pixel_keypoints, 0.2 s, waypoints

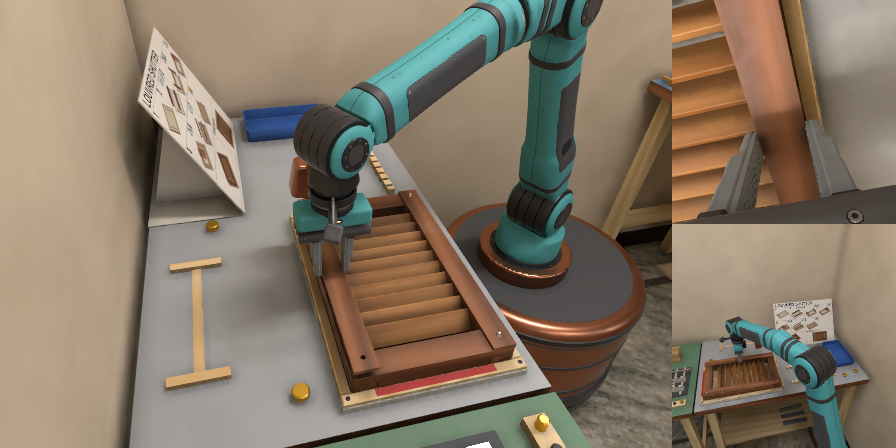R -7 66 780, -2 78 62, -97 14 -20, 35. Camera 607, 2 -78 -62

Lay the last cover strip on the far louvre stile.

R495471501508557500481563502
